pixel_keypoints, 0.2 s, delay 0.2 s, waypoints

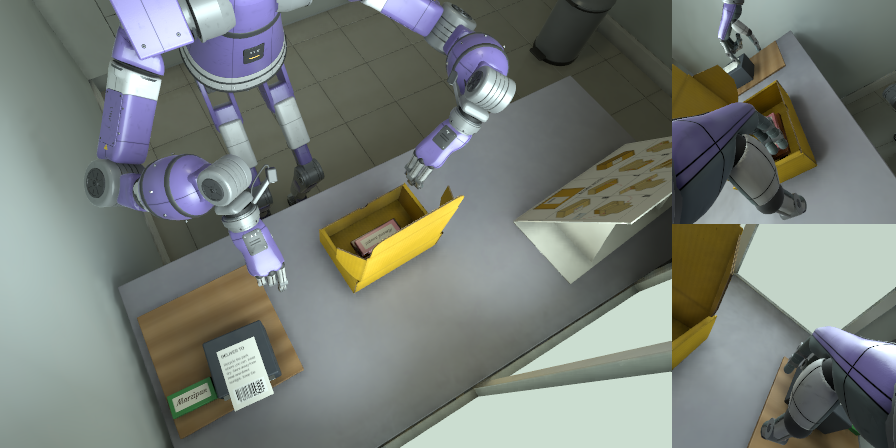R -128 92 840, -4 47 88, 50 77 -39, 44, tips 15 7 124, 15 87 125, 7 43 74, -10 40 66. L 201 -129 951, 3 37 93, 79 -58 21, 62, tips 15 -8 124, 21 -85 125, 4 -86 125, -13 -86 122. Base. Camera 935, 3 -42 -91

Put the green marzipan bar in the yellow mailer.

R394596447396604454410652451t501499500i500500500m500500498r500500500 L597369499600400498575428500t501500500i500501500m500500500r500501500 B500500500
